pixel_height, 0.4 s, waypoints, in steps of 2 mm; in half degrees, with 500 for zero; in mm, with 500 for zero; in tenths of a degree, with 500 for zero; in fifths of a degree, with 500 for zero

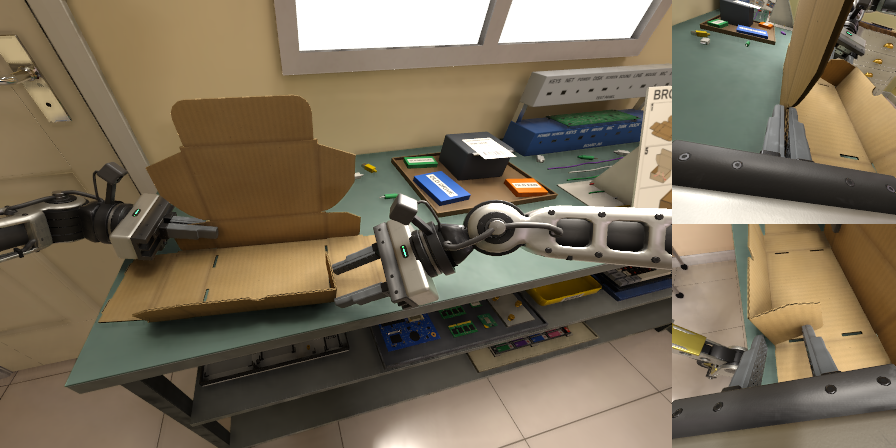R 10 322 233, -84 54 1, -12 -20 97, 42. L -214 305 332, 97 21 11, 11 0 -99, 3. Base. Head 6 41. Camera 1135, 0 66 75, 100 0 0

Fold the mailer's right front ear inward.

R322288406501500500483 L210229415500500500497 B500500500 E499500
